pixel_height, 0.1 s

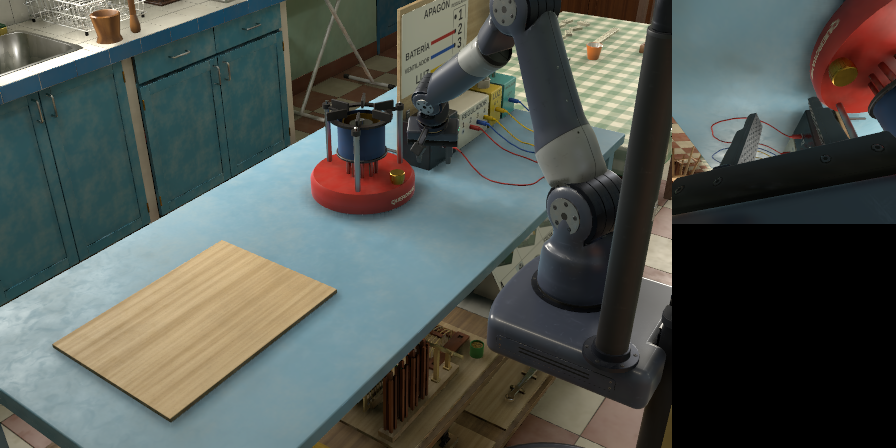R 196 821 1659, 9 88 46, -98 0 19, 56. Base. Camera 970, -2 51 86, 100 4 0

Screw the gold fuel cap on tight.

R438155154500500500500 B500500500
